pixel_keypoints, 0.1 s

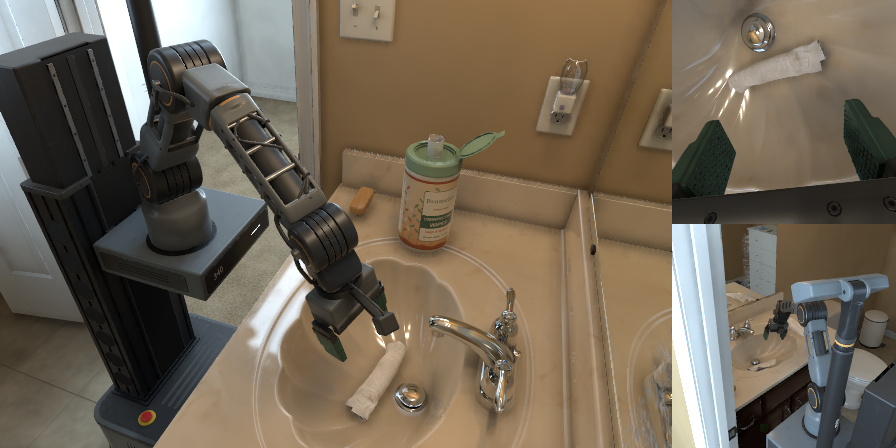R 31 159 718, 26 76 60, -66 59 -46, 89. Camera 1493, 0 -81 -59

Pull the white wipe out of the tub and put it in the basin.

R486538477531587482482661476
